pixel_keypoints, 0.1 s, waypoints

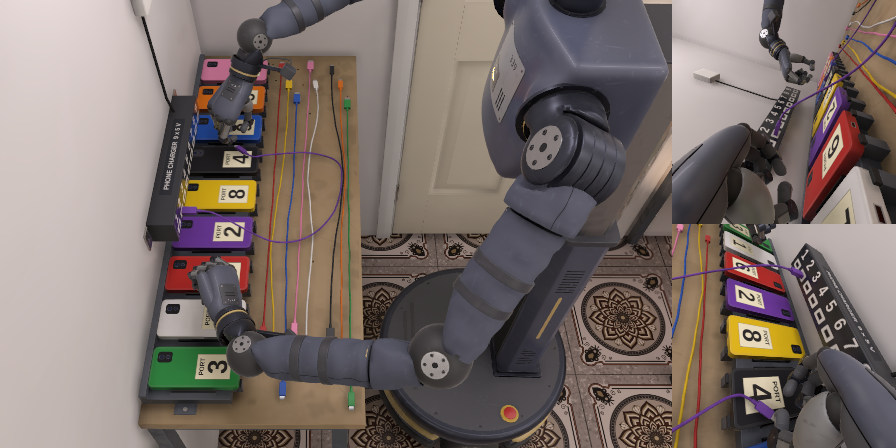R -214 -192 1438, 0 58 81, -59 66 -47, 7, tips 18 31 106, 18 63 108, 6 43 74, -10 40 66, -21 39 59. L -247 109 1225, -63 1 78, -5 100 -5, 1, tips 17 -35 106, 18 -58 108, 6 -43 74, -10 -40 66, -21 -39 59. Base. Camera 1144, 0 -58 -82

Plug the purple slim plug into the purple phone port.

R396312501406367500400376503t500502499i500498499m500500500r500500500l500500500 L401593500368592500368580500t500500500i500500500m500500500r500500500l500500500 B500500500
